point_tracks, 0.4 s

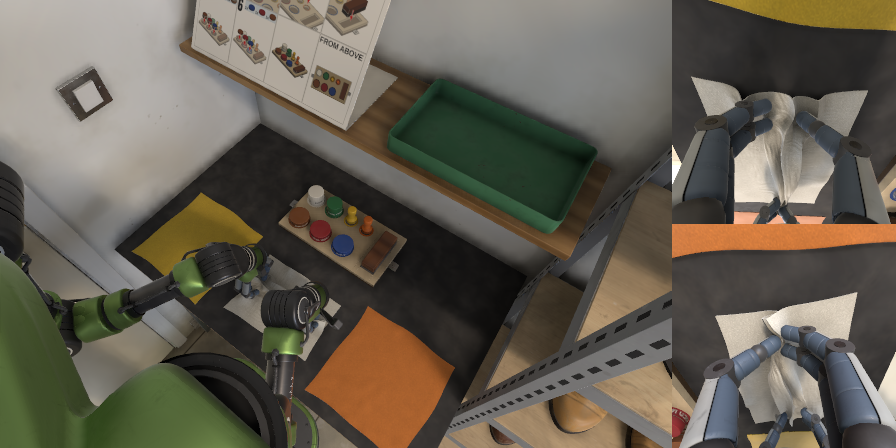R -57 232 986, -2 53 85, -59 68 -44, 0, tips 0 -12 143, 12 5 144, -12 2 145. L -202 152 1047, -1 53 85, 59 -68 43, 26, tips 0 22 145, 12 -22 146, -12 -20 145. Base. Camera 991, 1 -52 -85
0: (310.1, 300.2, 0.884)
1: (314.2, 315.4, 0.990)
2: (309.1, 321.9, 0.982)
3: (0.000, -0.012, 0.143)
4: (0.012, 0.005, 0.144)
5: (-0.012, 0.002, 0.145)
10: (249.0, 261.2, 0.945)
11: (262.7, 275.5, 1.057)
12: (250.8, 288.8, 1.037)
13: (0.000, 0.022, 0.145)
14: (0.012, -0.022, 0.146)
15: (-0.012, -0.020, 0.145)
base: (0.000, 0.000, 0.000)

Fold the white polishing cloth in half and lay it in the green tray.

0: (310.2, 300.2, 0.884)
1: (314.3, 315.4, 0.990)
2: (309.3, 321.9, 0.981)
3: (0.000, -0.003, 0.139)
4: (0.012, -0.001, 0.141)
5: (-0.012, -0.007, 0.141)
10: (247.5, 263.1, 0.945)
11: (259.9, 278.6, 1.055)
12: (250.7, 288.9, 1.039)
13: (0.000, 0.014, 0.145)
14: (0.012, -0.022, 0.147)
15: (-0.012, -0.014, 0.146)
